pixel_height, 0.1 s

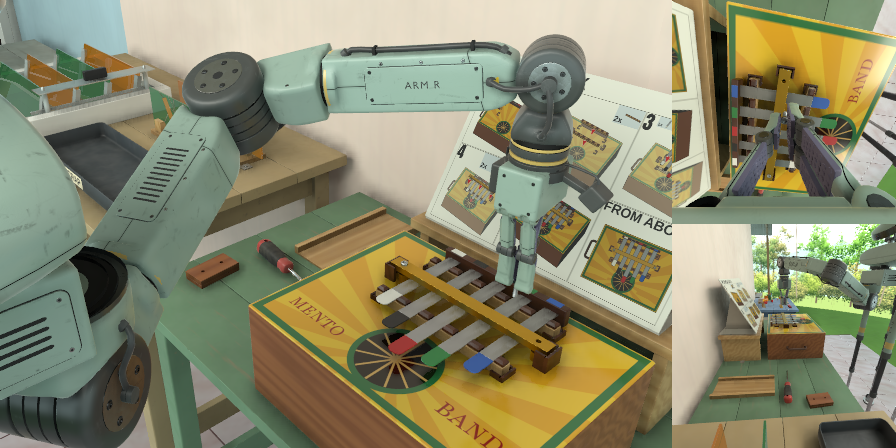R 220 462 685, -1 100 -1, -64 -1 -77, 7. Base. Camera 737, 0 50 87, 100 0 0

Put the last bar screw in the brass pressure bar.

R542295255500500499493 B500500500
